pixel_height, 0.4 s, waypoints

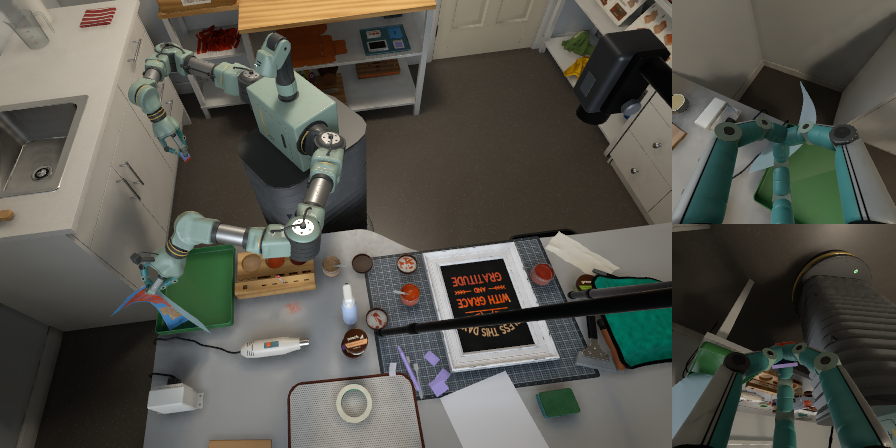R -642 1081 1020, 25 94 -24, 94 -17 30, 1, tips 0 -8 146, 7 1 146, -9 7 147. L -573 985 437, -65 64 -40, -72 -38 57, 0, tips 0 7 132, 8 1 132, -3 -5 132. Base. Camera 1280, -6 84 53, 100 7 0

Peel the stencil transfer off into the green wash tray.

R182152199500500500499t500511495i485495492m515489490 L149287297500500500505t500488490i481506485m515512484 B500500500
